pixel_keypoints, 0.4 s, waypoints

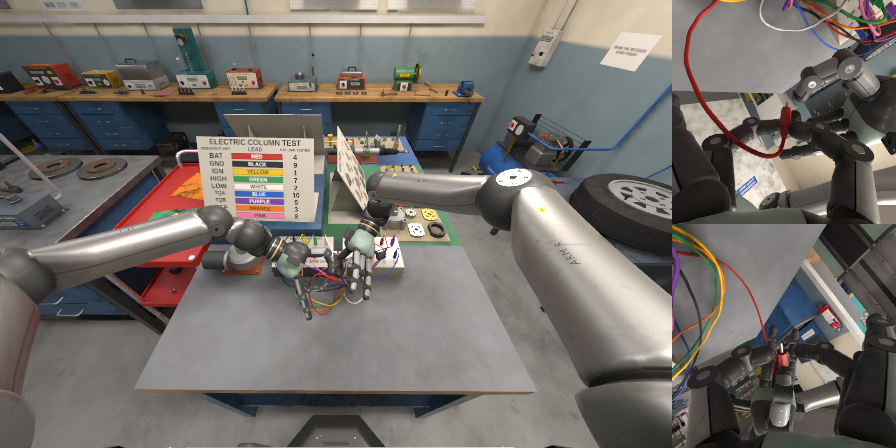R 11 150 603, -50 86 -15, 49 14 -86, 19, tips 0 -19 128, 23 90 139, 0 17 130, -23 88 140. L -14 143 588, 83 50 25, 48 -87 15, 6, tips 0 13 128, 23 -103 128, 0 -10 130, -23 -104 128. Base. Head 0 44. Camera 688, 0 -72 -70

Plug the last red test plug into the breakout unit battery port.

R557527447533580496542593480t500498500i500512490m500502501r500513490 L445534515484561537481570535t500483488i500500500m500527479r500500500 B500500500 E499500
